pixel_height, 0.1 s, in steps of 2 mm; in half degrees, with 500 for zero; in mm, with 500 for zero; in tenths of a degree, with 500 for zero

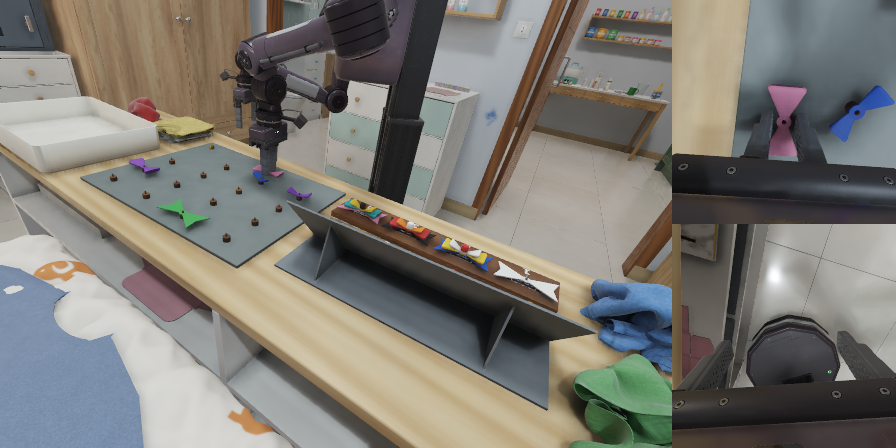R -296 352 1231, 0 100 0, 23 0 97, 110. L -142 357 820, 0 100 -1, -39 0 -92, 23. Base. Camera 1157, 6 53 85, 99 -12 0

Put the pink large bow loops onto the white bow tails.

R246120403 L268168400500500500495 B500500500
